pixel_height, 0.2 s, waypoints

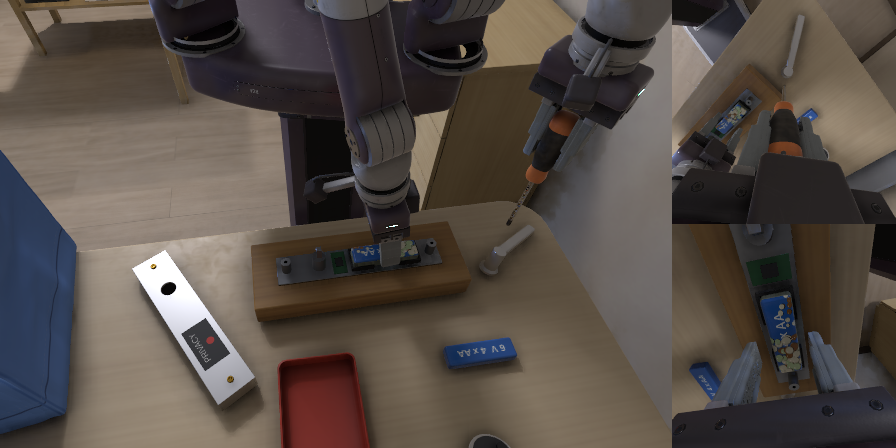R 87 530 381, 14 99 4, -17 -1 99, 52. L 270 351 394, 0 100 0, 70 0 -71, 30. Base. Camera 621, 2 79 62, 100 -2 0

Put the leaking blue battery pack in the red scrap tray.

R384248073500500500500 L549149270500500500491 B500500500
